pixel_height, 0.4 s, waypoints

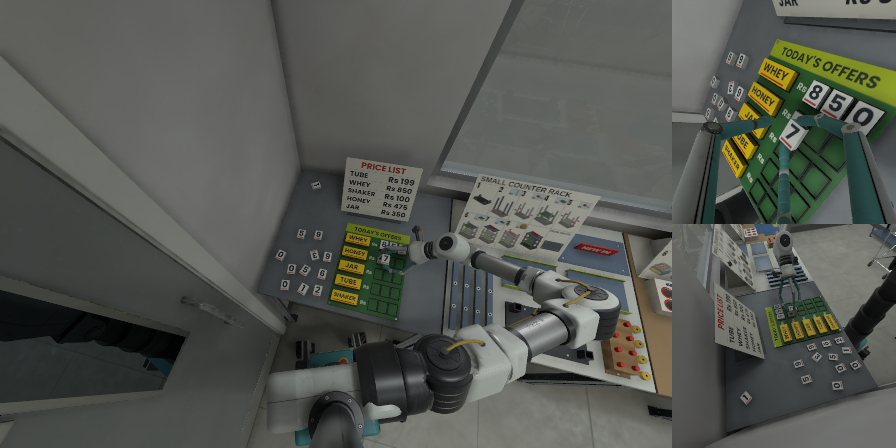R 182 1088 409, -63 76 16, 74 65 -20, 44, tips 0 -28 200, 25 14 200, -25 14 200. Base. Camera 1154, -1 89 46, 100 1 0

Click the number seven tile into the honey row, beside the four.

R389257053501498500485t500500500i494499499m505499499 B500500500
